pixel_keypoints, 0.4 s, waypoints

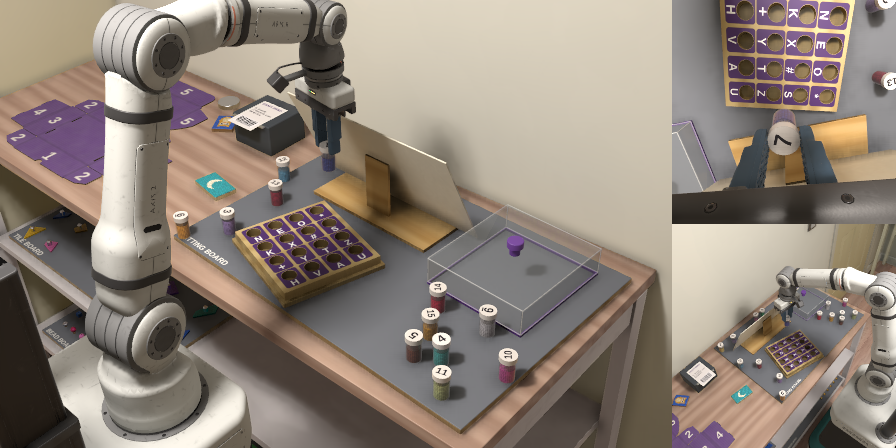R -14 -141 1512, 5 81 58, -60 -44 66, 27. Base. Camera 996, -5 -81 -58

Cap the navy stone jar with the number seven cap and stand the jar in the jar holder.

R478374522488468524477455518 B500500500
